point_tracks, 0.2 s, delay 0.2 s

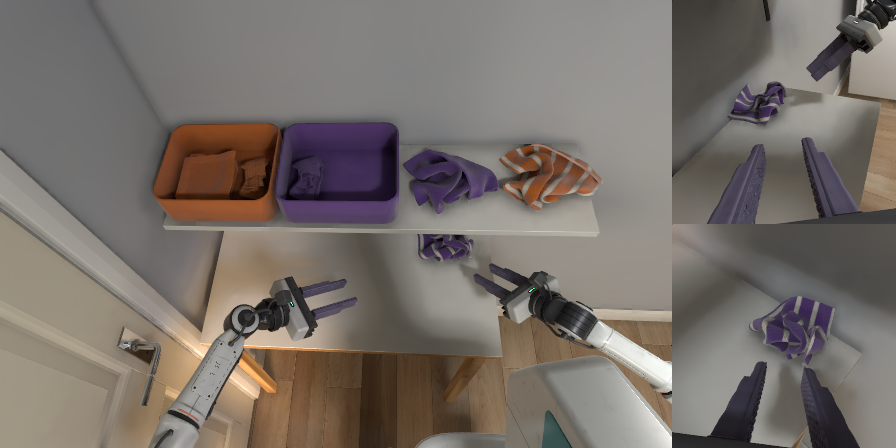R 377 126 1138, -40 -26 88, 84 -49 23, 39. L 23 160 1052, 82 -14 56, 46 74 -49, 40. Base. Camera 1923, -8 -51 -86
0: (522.0, 292.2, 1.032)
1: (476.6, 279.4, 1.131)
2: (494.5, 267.3, 1.145)
10: (300.1, 304.9, 0.985)
11: (351.0, 303.0, 1.037)
12: (338.6, 281.7, 1.067)
base: (0.000, 0.000, 0.000)

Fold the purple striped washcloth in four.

0: (521.1, 283.4, 1.032)
1: (479.0, 271.2, 1.137)
2: (498.3, 260.7, 1.148)
10: (300.2, 305.0, 0.985)
11: (351.0, 303.0, 1.037)
12: (338.7, 281.8, 1.067)
